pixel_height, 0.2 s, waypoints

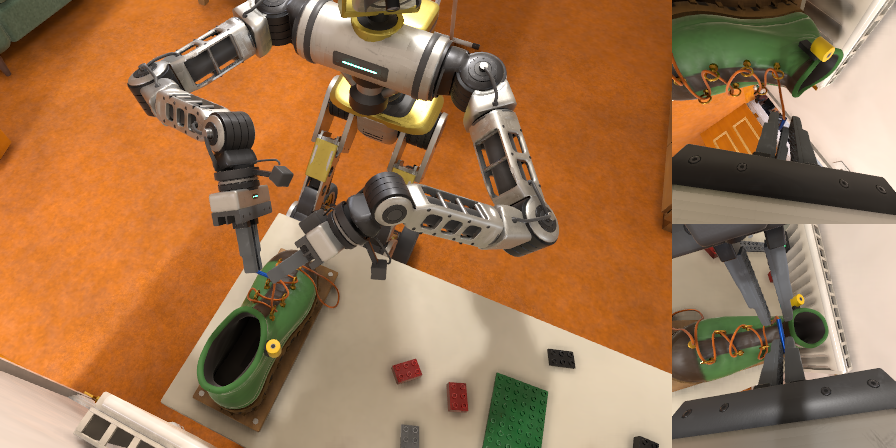R -113 647 318, 16 62 -77, -30 -71 -64, 5. L -69 643 303, -77 58 -29, -30 -71 -64, 16. Base. Camera 862, 3 85 52, 100 -3 0

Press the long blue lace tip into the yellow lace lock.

R252262216500498497495 L274271217500496498500
